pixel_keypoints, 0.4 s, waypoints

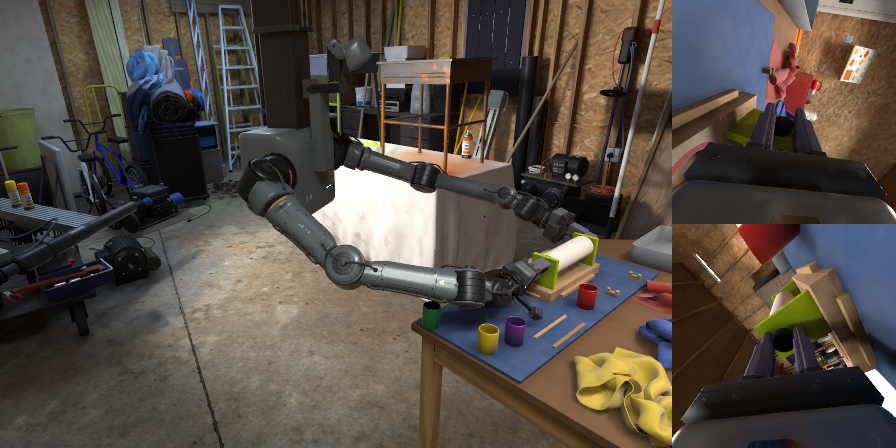R 533 115 1118, 80 -24 55, -22 74 64, 28. L 744 53 1261, 58 49 -64, 12 -84 -54, 27. Base. Camera 613, -4 -94 -35

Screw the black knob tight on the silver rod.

R675584498702548505701579493 L713495501751520506748530495 B500500500
